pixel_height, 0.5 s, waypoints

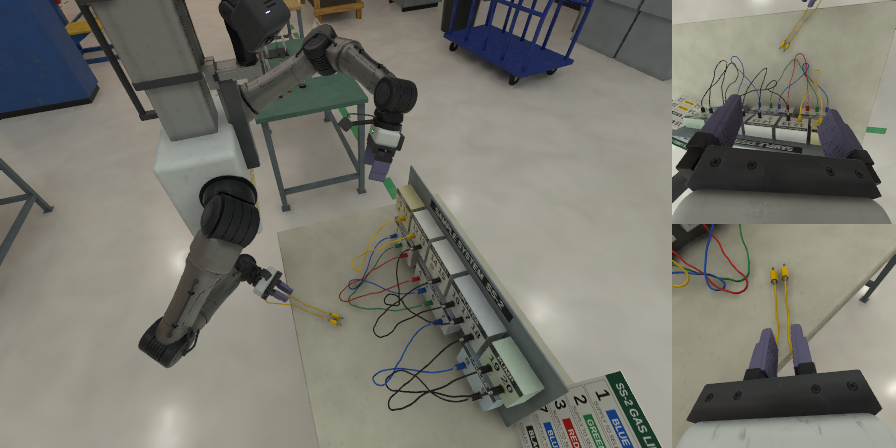R -231 969 553, 81 47 -35, -40 0 -92, 20. L 63 510 641, -27 92 -29, -8 28 96, 94. Base. Camera 1033, -5 74 67, 100 6 0

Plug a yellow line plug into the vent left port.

R321302050500528500500 L373166524 B500500500
